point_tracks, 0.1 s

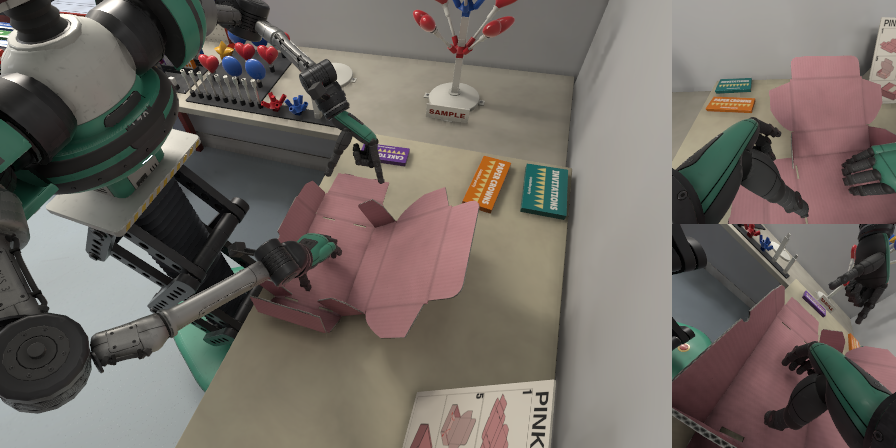R -46 98 875, 15 60 78, 34 -77 53, 73, tips 15 3 124, 21 91 126, 3 91 125, -13 91 122, -28 92 108. L 43 -108 881, -10 94 32, -98 -14 10, 72, tips 15 13 123, 15 -106 124, 6 -44 74, -10 -40 66, -22 -39 59. Base. Camera 773, -11 -60 -79
0: (302.1, 235.9, 0.781)
1: (306.0, 285.7, 0.850)
2: (321.7, 250.4, 0.900)
3: (0.015, 0.003, 0.124)
4: (0.021, 0.091, 0.126)
5: (0.003, 0.091, 0.125)
6: (-0.013, 0.091, 0.122)
7: (-0.028, 0.092, 0.108)
10: (361.0, 118.6, 0.842)
11: (333.7, 171.4, 0.886)
12: (375.0, 176.9, 0.876)
13: (0.015, 0.013, 0.123)
14: (0.015, -0.106, 0.124)
15: (0.006, -0.044, 0.074)
16: (-0.010, -0.040, 0.066)
17: (-0.022, -0.039, 0.059)
base: (0.000, 0.000, 0.000)

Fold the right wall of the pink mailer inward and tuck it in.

0: (301.8, 235.8, 0.781)
1: (305.6, 285.7, 0.850)
2: (321.4, 250.2, 0.900)
3: (0.015, 0.003, 0.125)
5: (0.004, 0.091, 0.125)
7: (-0.028, 0.093, 0.108)
10: (361.0, 118.6, 0.842)
11: (333.8, 171.4, 0.886)
12: (375.0, 176.9, 0.876)
14: (0.015, -0.107, 0.123)
17: (-0.021, -0.039, 0.060)
